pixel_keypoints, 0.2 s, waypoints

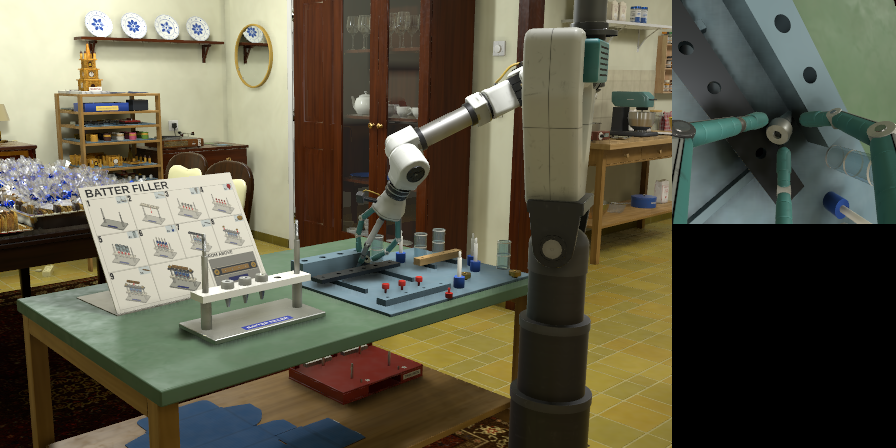R 77 81 1970, -34 76 55, 38 -42 82, 37, tips 0 -26 200, 22 12 200, -21 12 199. Base. Camera 507, 0 -98 -19

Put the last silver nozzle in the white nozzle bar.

R545497503524555505530542501t500504500i497499500m502499500 B500500500
